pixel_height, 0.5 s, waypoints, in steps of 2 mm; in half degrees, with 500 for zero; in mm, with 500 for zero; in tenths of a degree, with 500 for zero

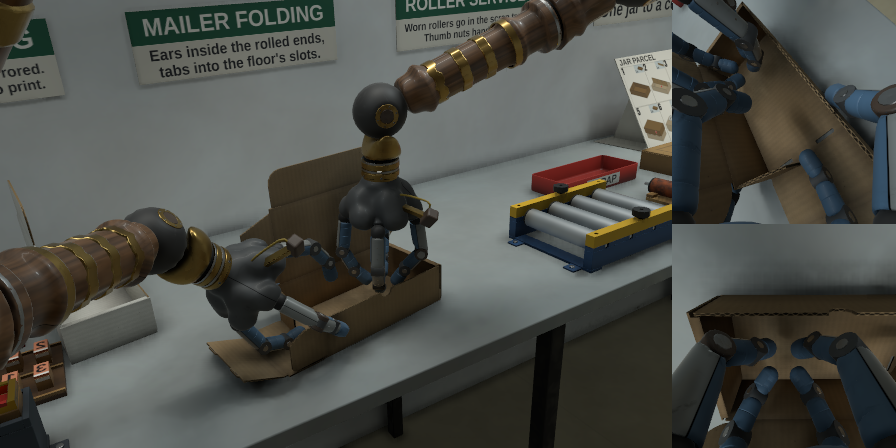R 44 434 821, -4 100 4, -99 -4 14, 29, tips 0 -26 178, 24 0 178, 0 23 177, -24 0 177. L -75 434 728, 60 66 46, 61 0 -79, 136, tips 0 72 180, 60 0 178, 0 -83 179, -38 1 176. Base. Camera 1283, -3 38 93, 100 8 0

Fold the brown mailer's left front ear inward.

R382295405501500499504t500499500i502500501m500503501r497500501 L305306427501501498512t500507499i517500500m500492501r438499498 B500500500
